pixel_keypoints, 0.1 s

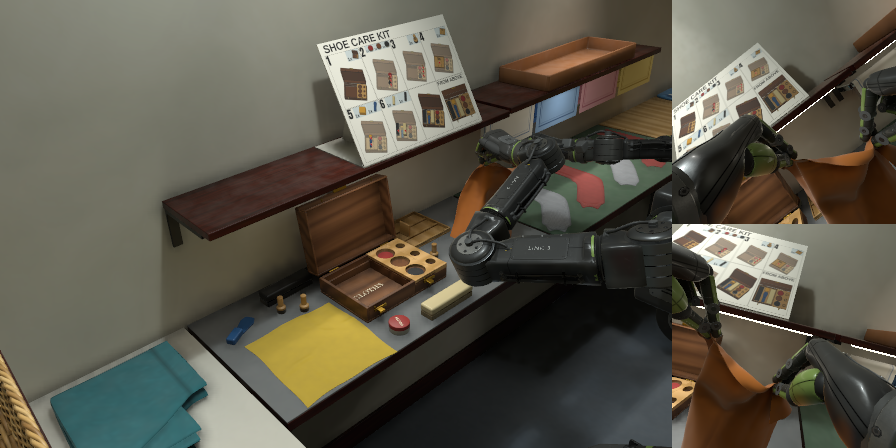R 482 -158 1608, -65 56 52, -45 -83 34, 0, tips 16 37 126, 23 49 125, 7 47 125, -10 43 56, -22 42 51. L 376 -160 1515, -24 41 88, 40 87 -29, 0, tips 15 -44 125, 26 -47 125, 6 -49 126, -10 -43 56, -22 -42 51. Base. Camera 913, -6 -87 -48

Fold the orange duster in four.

R720375507684421500680412501t501522492i497491497m498492496r500500500l500500500 L676362497653405497650395497t504473488i494510495m499513493r500500500l501500501 B500500500
